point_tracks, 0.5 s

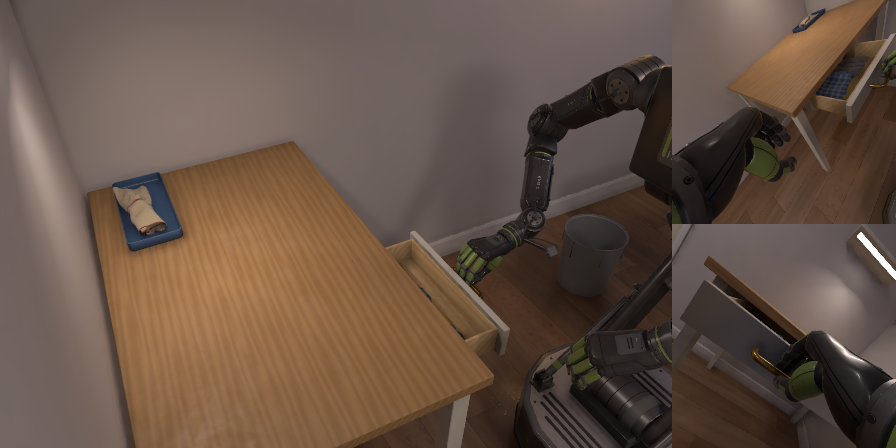R 333 143 1380, -51 83 24, -69 -22 -69, 6, tips 16 35 124, 21 56 126, 5 55 125, -13 54 122, -28 52 109. L 450 256 985, -7 64 76, 99 15 -3, 24, tips 15 -27 124, 21 -66 125, 4 -67 126, -12 -67 121, -28 -69 109. Base. Camera 1672, -4 -80 -60
0: (496.2, 241.0, 1.351)
1: (471.2, 281.2, 1.389)
2: (465.8, 279.7, 1.371)
3: (0.016, 0.035, 0.124)
4: (0.021, 0.056, 0.126)
5: (0.005, 0.055, 0.125)
6: (-0.013, 0.054, 0.122)
7: (-0.028, 0.052, 0.109)
10: (619.1, 334.1, 0.893)
11: (600.1, 368.8, 0.984)
12: (575.3, 364.9, 0.986)
13: (0.015, -0.027, 0.124)
14: (0.021, -0.066, 0.125)
15: (0.004, -0.067, 0.126)
16: (-0.012, -0.067, 0.121)
17: (-0.028, -0.069, 0.109)
base: (0.000, 0.000, 0.000)

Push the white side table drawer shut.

0: (478.5, 247.0, 1.335)
1: (452.8, 287.2, 1.371)
2: (448.4, 286.1, 1.357)
3: (0.019, 0.066, 0.109)
4: (0.020, 0.039, 0.118)
5: (0.005, 0.047, 0.121)
6: (-0.012, 0.047, 0.119)
7: (-0.028, 0.053, 0.109)
10: (618.9, 334.1, 0.893)
11: (600.1, 368.9, 0.985)
12: (574.9, 365.0, 0.986)
13: (0.015, -0.028, 0.124)
17: (-0.027, -0.069, 0.109)
